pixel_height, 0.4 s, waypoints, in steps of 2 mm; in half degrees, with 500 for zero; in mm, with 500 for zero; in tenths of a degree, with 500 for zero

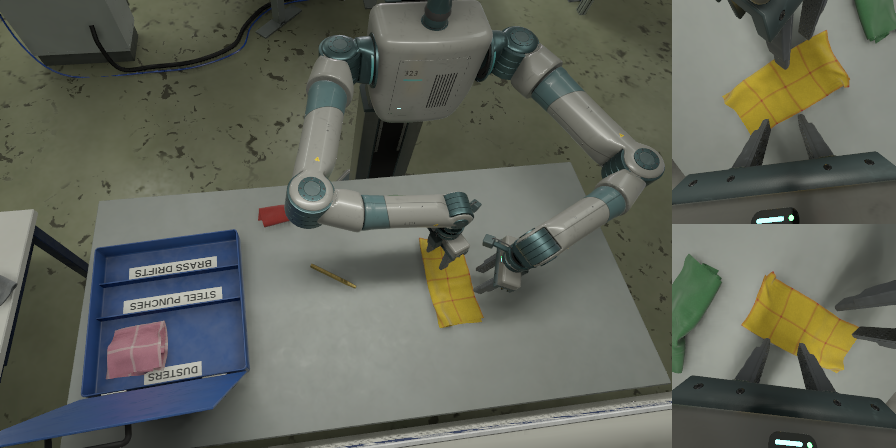R 329 1079 448, 9 100 -4, 47 -7 -88, 51. L 442 1078 381, -14 99 5, 26 -1 97, 52. Base. Camera 2045, 3 89 45, 100 -4 0

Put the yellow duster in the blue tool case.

R434271481509543500503 L469268482498457493500 B500500500
